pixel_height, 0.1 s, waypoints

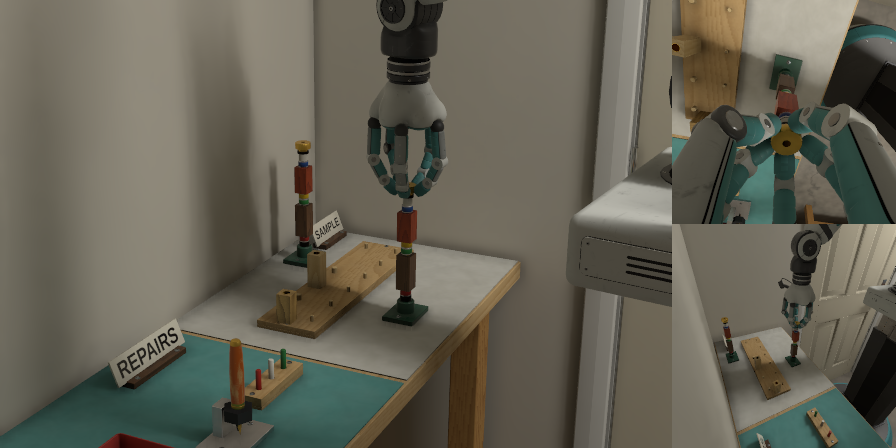R 98 478 1511, 0 100 0, 38 0 -92, 21, tips 0 -18 147, 19 -7 147, 13 16 147, -10 15 147, -15 -5 147. Camera 683, 0 34 94, 100 0 0

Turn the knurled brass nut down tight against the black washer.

R406183204500574500484t500511493i481507489m488486490r509486490l517504490
